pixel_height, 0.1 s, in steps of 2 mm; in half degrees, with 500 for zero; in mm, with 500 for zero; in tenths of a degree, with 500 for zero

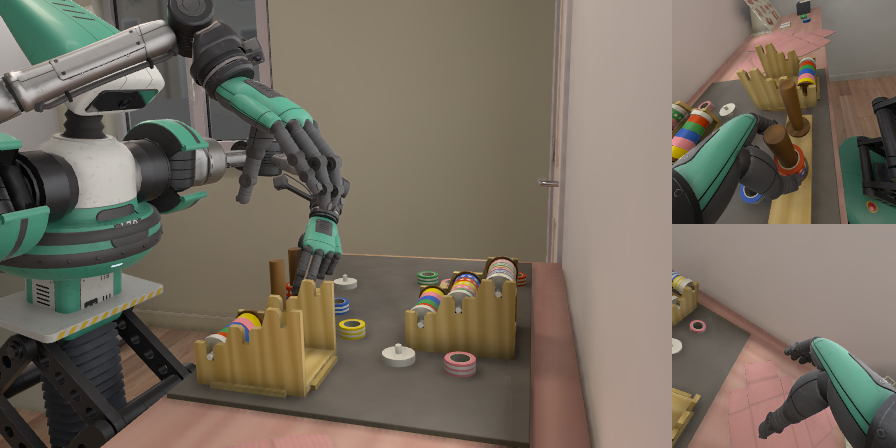R -59 102 662, 0 100 0, 91 0 -41, 96, tips 15 -12 123, 21 106 124, 4 106 125, -13 107 122, -28 104 102. L -84 340 1081, -36 93 -5, -16 -1 99, 42, tips 16 -17 125, 24 -74 126, 7 -73 125, -10 -43 56, -22 -42 51. Base. Camera 1260, -1 20 98, 100 4 0

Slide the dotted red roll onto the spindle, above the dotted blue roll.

R287195579 L298283462500500500518t499510499i500487499m500487500r500501504l500502503 B500500500
